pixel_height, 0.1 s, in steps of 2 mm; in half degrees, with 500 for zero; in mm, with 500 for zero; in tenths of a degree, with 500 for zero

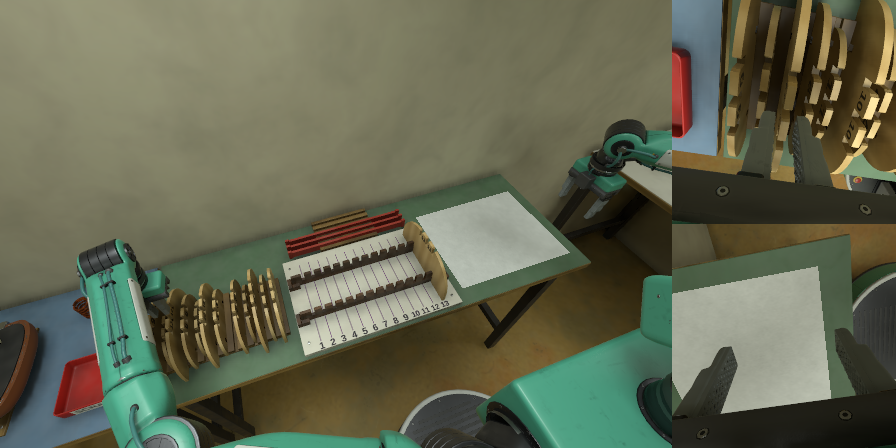R 641 665 619, 0 100 0, 30 0 -95, 82. L -462 687 335, 0 100 -1, 95 0 30, 16. Base. Camera 1646, -4 76 65, 100 5 0

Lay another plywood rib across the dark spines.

R576202490 L160310479500500500499 B500500500
